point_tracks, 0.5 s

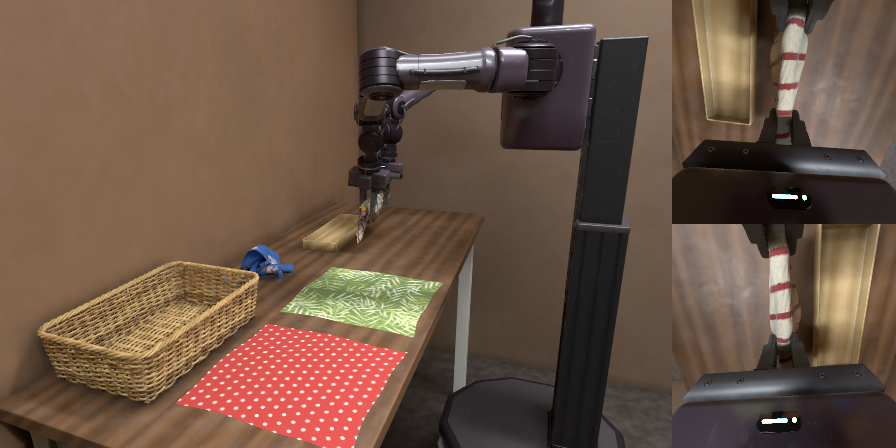R 140 -75 1517, -10 98 19, -93 -16 34, 17. L 94 -43 1416, 0 90 43, 93 17 -34, 17. Base. Camera 489, -3 -96 -29
0: (384.2, 160.7, 1.494)
1: (385.4, 200.0, 1.511)
2: (374.0, 198.3, 1.523)
10: (368.5, 169.3, 1.364)
11: (373.2, 209.2, 1.410)
12: (361.2, 207.3, 1.422)
base: (0.000, 0.000, 0.000)

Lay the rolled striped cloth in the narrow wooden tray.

0: (368.7, 158.8, 1.525)
1: (365.8, 196.9, 1.547)
2: (356.5, 194.5, 1.557)
10: (351.5, 166.9, 1.396)
11: (352.5, 205.6, 1.447)
12: (342.8, 203.1, 1.457)
